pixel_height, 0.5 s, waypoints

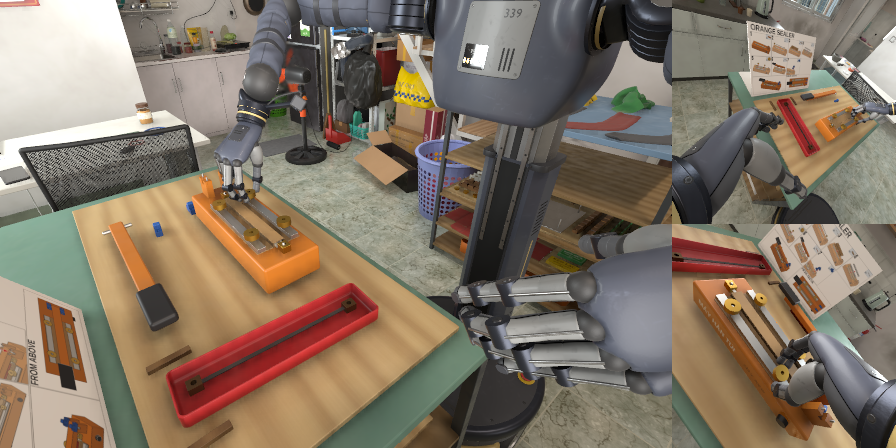R -192 344 671, 0 100 1, -47 1 -88, 29, tips 15 25 124, 24 69 126, 6 69 125, -10 42 64, -22 40 58. L 148 186 213, -19 57 80, 92 -18 34, 96, tips 15 12 123, 21 -106 124, 4 -106 125, -13 -107 122, -28 -104 102. Base. Camera 441, -2 54 84, 100 3 0

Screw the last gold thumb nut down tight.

R247190098499442499499t500501500i500500500m500500500r500499501l501499501 L533272255500500500500 B500500500
